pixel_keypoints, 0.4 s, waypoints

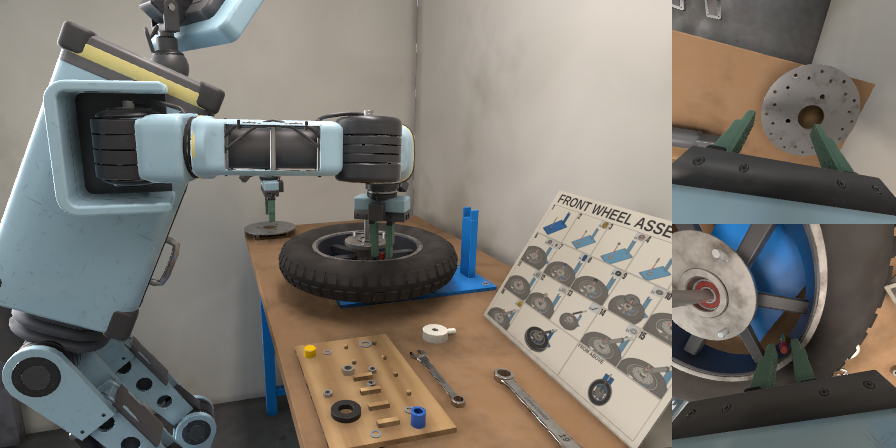R 100 59 1055, 2 97 24, 92 8 -39, 21. L -220 -33 1626, -1 96 30, -25 -29 92, 78. Base. Camera 449, -2 -97 -25

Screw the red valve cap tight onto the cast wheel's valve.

R545458500540539496549539504 L433432500 B500500500
